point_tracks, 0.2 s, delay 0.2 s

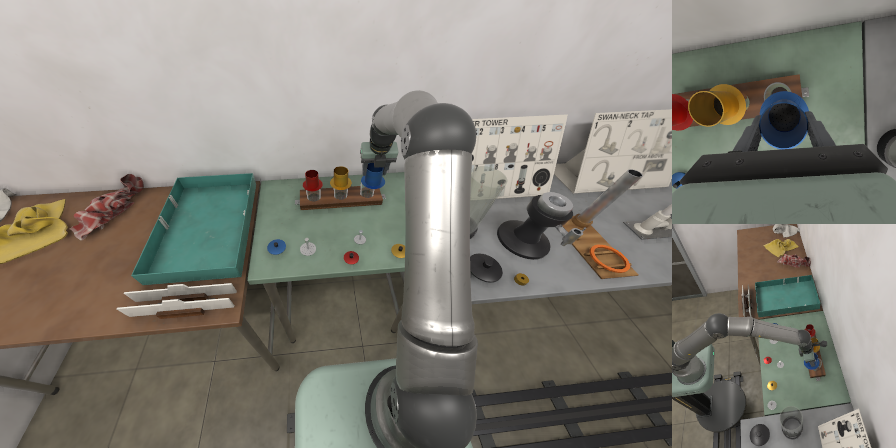R 134 -183 896, -1 43 90, 100 -3 2, 59. Base. Camera 724, 0 -65 -76
0: (379.0, 146.1, 0.788)
1: (362.2, 170.6, 0.895)
2: (384.8, 170.1, 0.897)
base: (0.000, 0.000, 0.000)

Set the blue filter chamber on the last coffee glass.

0: (374.5, 141.6, 0.812)
1: (360.0, 165.7, 0.920)
2: (379.2, 165.2, 0.921)
